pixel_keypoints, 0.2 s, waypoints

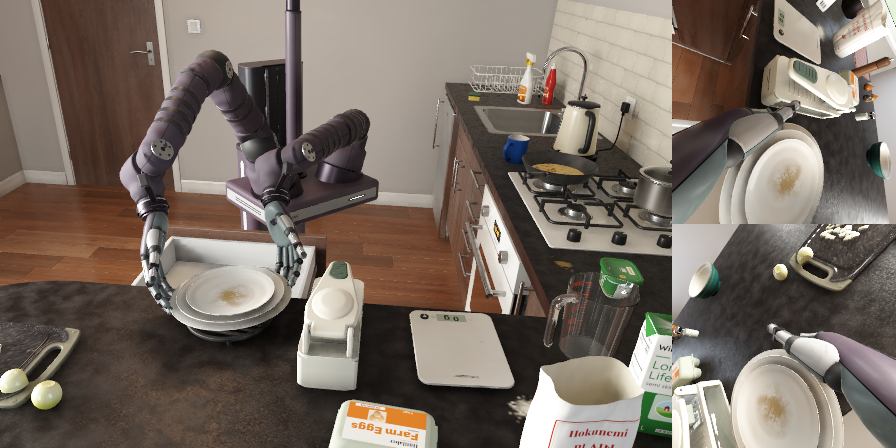R -285 93 1072, 84 54 -12, -55 81 -21, 14, tips 77 100 97, 31 125 135, 6 133 144, -20 126 137, -45 106 117. L -159 70 1116, -45 60 -66, -69 -70 -17, 15, tips 77 -100 97, 31 -125 135, 5 -134 144, -20 -126 137, -45 -106 117. Camera 816, 3 -90 -43

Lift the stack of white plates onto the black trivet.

R314528505364568504359581507t500500500i500500500m501482507r500500500l500499501 L451504505418550506424560503i500500501m501515506r500501500l500500500
